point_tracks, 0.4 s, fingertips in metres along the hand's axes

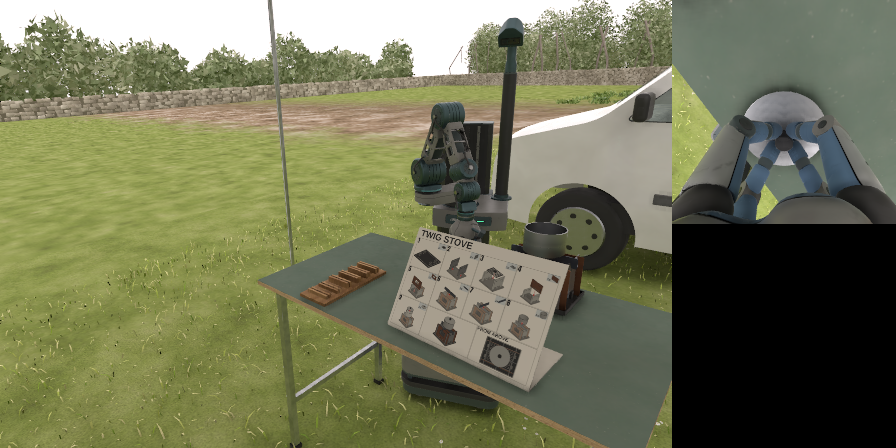R 474 131 1624, 5 94 33, -90 -10 42, 17, tips 0 -17 156, 17 0 157, 0 19 157, -19 0 157. Base. Camera 1479, -5 -95 -32
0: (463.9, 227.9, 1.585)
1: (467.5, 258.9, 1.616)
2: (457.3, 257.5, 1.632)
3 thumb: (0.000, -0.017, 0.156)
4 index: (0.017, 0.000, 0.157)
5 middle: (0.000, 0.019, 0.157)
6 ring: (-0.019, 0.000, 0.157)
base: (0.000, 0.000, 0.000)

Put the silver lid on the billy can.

0: (464.5, 217.4, 1.572)
1: (466.0, 248.6, 1.606)
2: (459.8, 247.8, 1.615)
3 thumb: (0.000, -0.001, 0.148)
4 index: (-0.006, 0.000, 0.143)
5 middle: (0.000, -0.005, 0.143)
6 ring: (0.006, 0.000, 0.142)
